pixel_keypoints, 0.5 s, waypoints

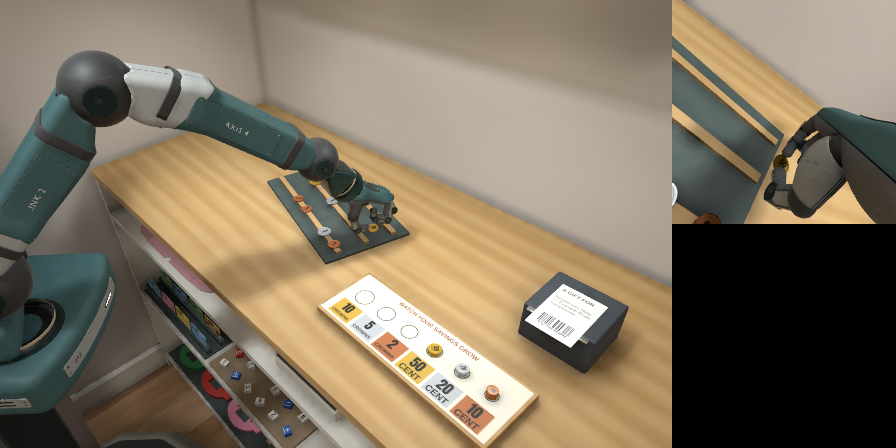R 77 13 1061, 6 80 60, 91 -29 29, 9, tips 18 30 107, 18 63 108, 6 45 63. Camera 694, -6 -80 -60

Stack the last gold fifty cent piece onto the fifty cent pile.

R558487398553567406562564402t500502499i501496498m500499502
